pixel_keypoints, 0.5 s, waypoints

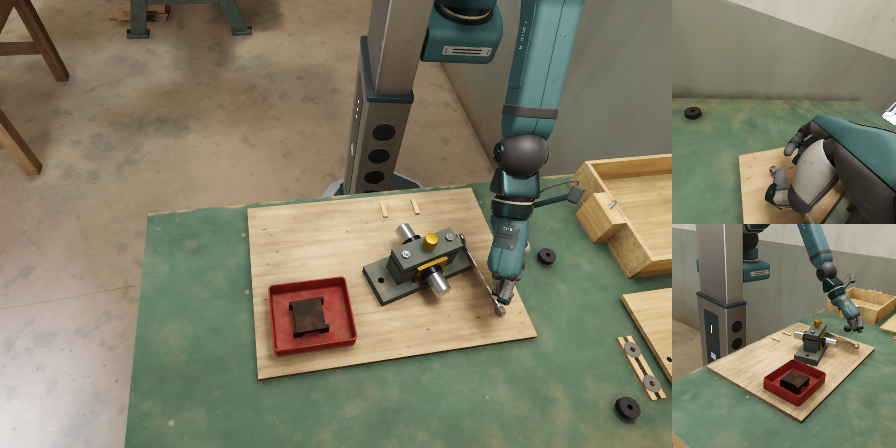R 309 113 735, 31 69 65, -53 70 -48, 13, tips 17 27 106, 17 67 107, 6 44 74. Base. Camera 725, 7 -57 -82

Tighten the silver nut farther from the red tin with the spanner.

R654558538668616521661633527t501500500i500500501m500500500 B500500500
